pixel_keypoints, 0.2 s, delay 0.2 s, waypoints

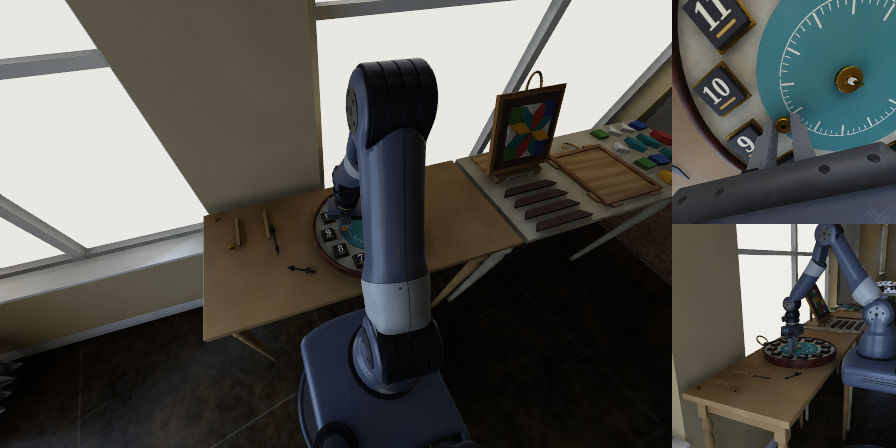R 29 12 826, -1 59 81, 100 3 -1, 19. Base. Camera 734, 0 -58 -81

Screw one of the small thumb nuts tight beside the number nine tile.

R509470506505505505510505505 B500500500
